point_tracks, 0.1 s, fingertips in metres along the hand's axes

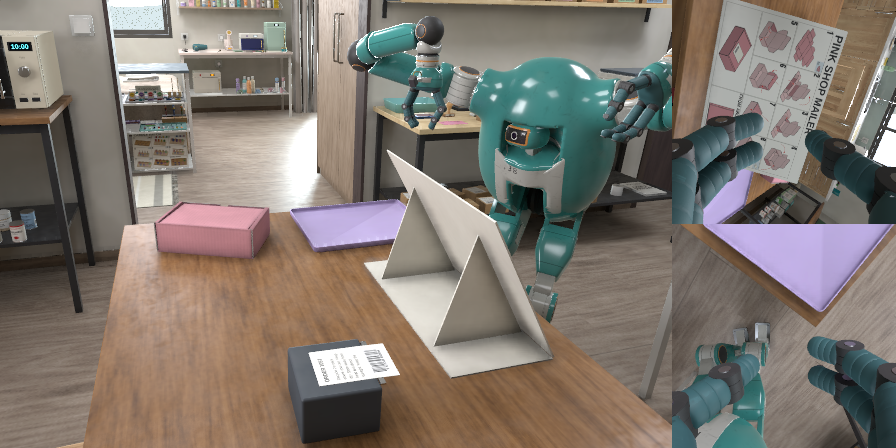R 236 -275 1446, -1 93 37, -83 -22 51, 34, tips 0 -26 145, 12 25 147, -12 25 147. L 503 -182 968, -76 65 -11, -44 -62 -65, 29, tips 0 24 146, 12 -22 147, -12 -23 147. Base. Camera 545, 2 -93 -38
0: (425.3, 76.1, 1.401)
1: (431.0, 122.9, 1.432)
2: (412.9, 120.5, 1.460)
3 thumb: (0.000, -0.026, 0.145)
4 index: (0.012, 0.025, 0.147)
5 middle: (-0.012, 0.025, 0.147)
10: (657.5, 82.0, 0.981)
11: (610.5, 112.4, 0.952)
12: (613.3, 132.6, 0.984)
13 thumb: (0.000, 0.024, 0.146)
14 index: (0.012, -0.022, 0.147)
15 middle: (-0.012, -0.023, 0.147)
base: (0.000, 0.000, 0.000)

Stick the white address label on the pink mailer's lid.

0: (425.2, 76.1, 1.402)
1: (431.0, 122.8, 1.433)
2: (412.7, 120.4, 1.460)
3 thumb: (0.000, -0.026, 0.146)
4 index: (0.012, 0.024, 0.146)
10: (657.3, 81.7, 0.982)
11: (610.2, 112.0, 0.953)
12: (613.0, 132.3, 0.985)
14 index: (0.012, -0.023, 0.147)
base: (0.021, 0.035, -0.046)
